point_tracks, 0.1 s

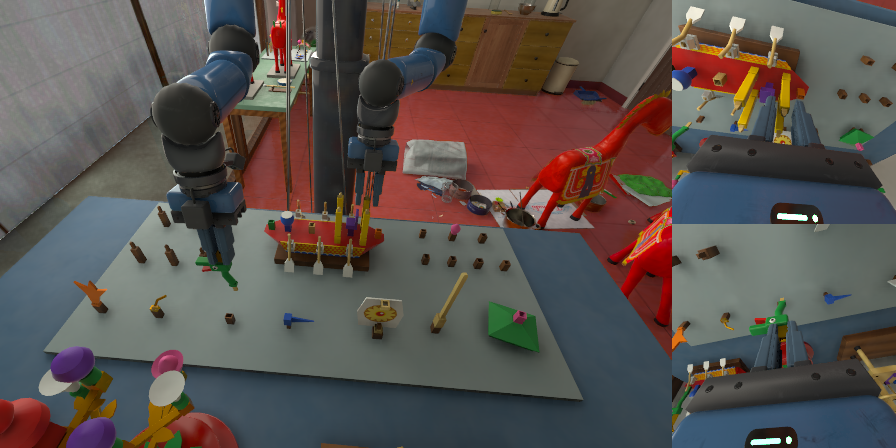R -192 51 501, 0 85 52, 100 4 -6, 13. L 66 -55 639, -5 85 52, 100 8 -3, 25. Base. Camera 560, 4 -72 -69
0: (204.0, 187.6, 0.438)
1: (210.5, 252.8, 0.502)
2: (229.9, 253.7, 0.500)
10: (372.8, 141.4, 0.577)
11: (376.7, 198.1, 0.639)
12: (355.5, 196.5, 0.640)
base: (0.000, 0.000, 0.000)

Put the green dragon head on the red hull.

0: (218.8, 165.6, 0.458)
1: (223.6, 230.8, 0.522)
2: (239.7, 231.7, 0.521)
10: (374.8, 130.7, 0.561)
11: (378.7, 189.9, 0.623)
12: (356.9, 188.3, 0.624)
